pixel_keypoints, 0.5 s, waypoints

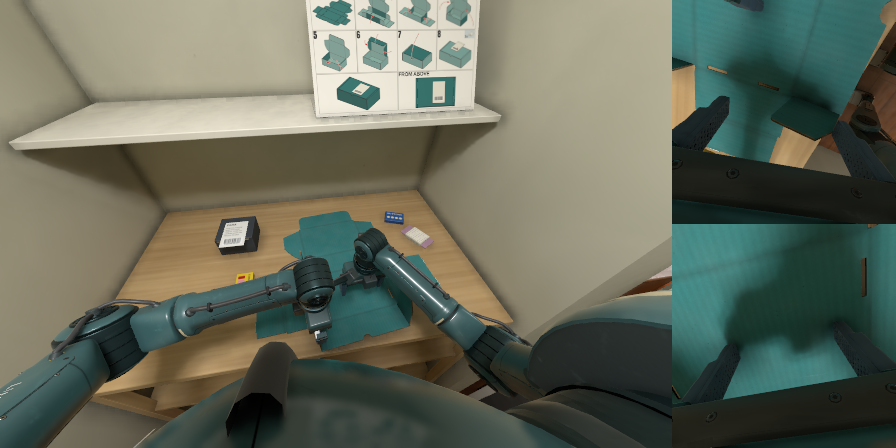R 74 187 668, -3 67 74, 96 -19 20, 100. L -51 215 541, -6 59 81, 28 79 -55, 110. Base. Head -14 43. Camera 608, 0 -73 -68

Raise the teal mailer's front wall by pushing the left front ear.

R529565513504604509543589512 L470559580479627574468556562 B500500500
